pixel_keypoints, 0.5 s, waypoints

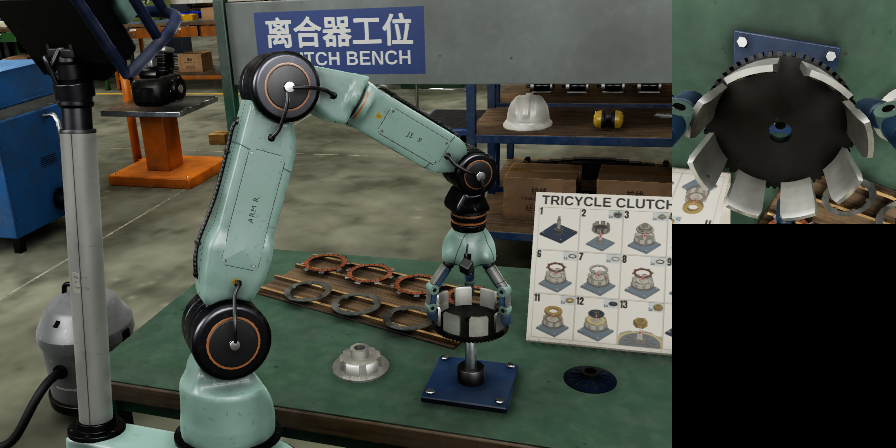R 233 145 1356, 6 94 34, -75 -19 64, 119, tips 0 -73 147, 56 34 146, -54 34 147. Base. Camera 772, -7 -94 -34

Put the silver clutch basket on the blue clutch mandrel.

R631547507662655510602627503t500514502i480488500m520490500 B500500500
